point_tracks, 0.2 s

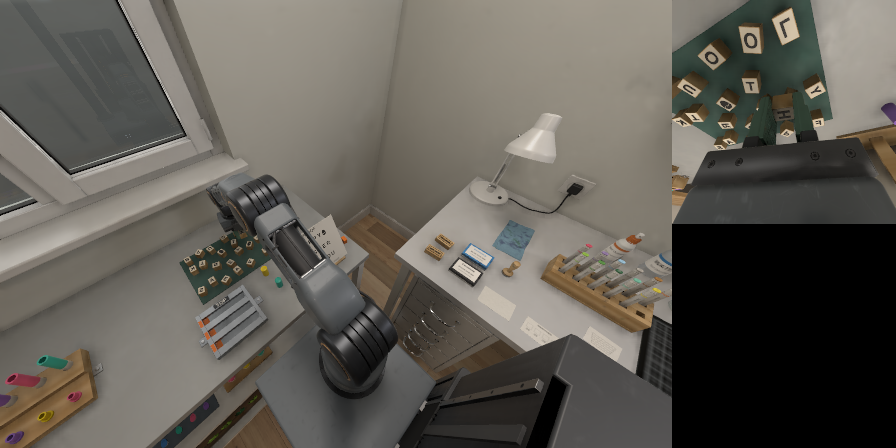R -353 29 860, 1 66 75, 86 -38 33, 23. Base. Camera 742, 0 -66 -75
0: (229.4, 207.9, 0.770)
1: (234.9, 233.1, 0.853)
2: (246.4, 228.5, 0.867)
base: (0.000, 0.000, 0.000)

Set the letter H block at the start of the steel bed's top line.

0: (226.9, 216.3, 0.741)
1: (233.8, 240.8, 0.826)
2: (244.8, 238.3, 0.833)
